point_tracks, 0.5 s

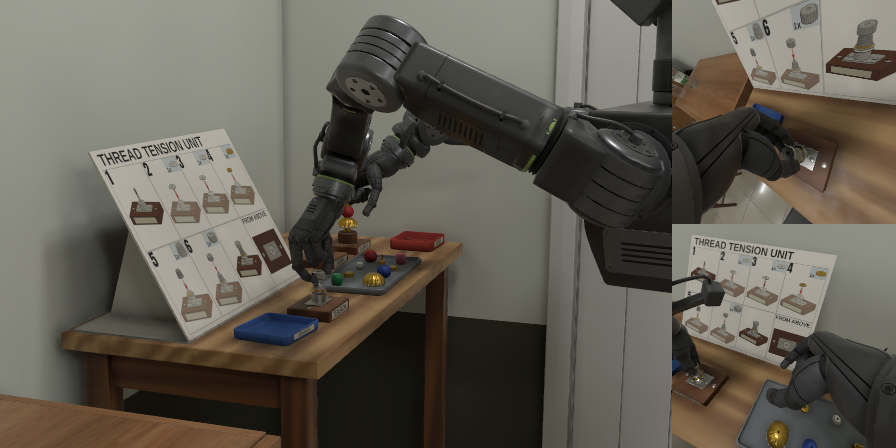R 31 -25 1664, -19 91 -36, -94 -6 35, 20, tips 13 17 104, 12 62 105, 5 37 62, -8 34 56, -18 33 50. L -28 73 1510, 21 92 32, 77 -36 52, 18, tips 13 -23 105, 21 -53 106, 5 -54 106, -9 -34 55, -18 -33 50. Base. Camera 409, 0 -98 -18
0: (365.8, 145.8, 1.707)
1: (364.1, 208.8, 1.657)
2: (342.1, 207.6, 1.671)
3: (0.013, 0.017, 0.104)
4: (0.012, 0.062, 0.105)
5: (0.005, 0.037, 0.062)
6: (-0.008, 0.034, 0.056)
7: (-0.018, 0.033, 0.050)
10: (299.3, 198.3, 1.471)
11: (326.2, 265.8, 1.520)
12: (306.9, 275.3, 1.500)
13: (0.013, -0.023, 0.105)
14: (0.021, -0.053, 0.106)
15: (0.005, -0.054, 0.106)
16: (-0.009, -0.034, 0.055)
17: (-0.018, -0.033, 0.050)
base: (0.000, 0.000, 0.000)

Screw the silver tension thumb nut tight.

0: (365.8, 145.7, 1.706)
1: (364.0, 208.8, 1.657)
2: (342.3, 207.5, 1.671)
5: (0.005, 0.036, 0.062)
10: (298.6, 195.1, 1.504)
11: (322.9, 269.4, 1.506)
12: (311.8, 271.5, 1.516)
13: (0.014, -0.042, 0.098)
14: (0.018, -0.043, 0.102)
15: (0.005, -0.044, 0.101)
16: (-0.009, -0.034, 0.051)
17: (-0.017, -0.033, 0.046)
